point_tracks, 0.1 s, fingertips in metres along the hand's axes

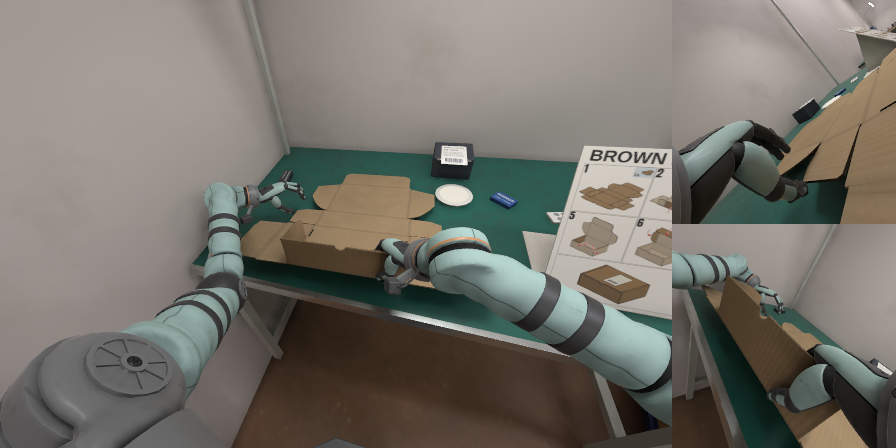R 87 97 514, -23 68 70, -21 -73 65, 3, tips 15 32 104, 16 53 103, 3 43 105. L -118 -61 768, 64 43 63, -61 79 9, 40, tips 13 -13 105, 18 -65 105, 4 -66 105. Base. Head 34 35. Camera 1311, -11 -71 -69
0: (403.6, 232.2, 0.431)
1: (380.4, 276.4, 0.507)
2: (376.8, 266.6, 0.522)
3 thumb: (0.015, 0.032, 0.104)
4 index: (0.016, 0.053, 0.103)
5 middle: (0.003, 0.043, 0.105)
10: (262.5, 181.0, 0.692)
11: (289.6, 210.4, 0.771)
12: (301.6, 194.4, 0.766)
13 thumb: (0.013, -0.013, 0.105)
14 index: (0.018, -0.065, 0.105)
15 middle: (0.004, -0.066, 0.105)
base: (0.000, 0.000, 0.000)
head: (0.585, 0.603)

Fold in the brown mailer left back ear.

0: (403.6, 232.0, 0.431)
1: (380.1, 275.7, 0.508)
2: (377.0, 267.1, 0.521)
3 thumb: (0.007, 0.061, 0.087)
4 index: (0.017, 0.044, 0.100)
5 middle: (0.005, 0.024, 0.093)
10: (264.7, 187.2, 0.705)
11: (291.0, 215.8, 0.783)
12: (303.0, 200.2, 0.778)
13 thumb: (0.012, -0.013, 0.105)
head: (0.584, 0.603)
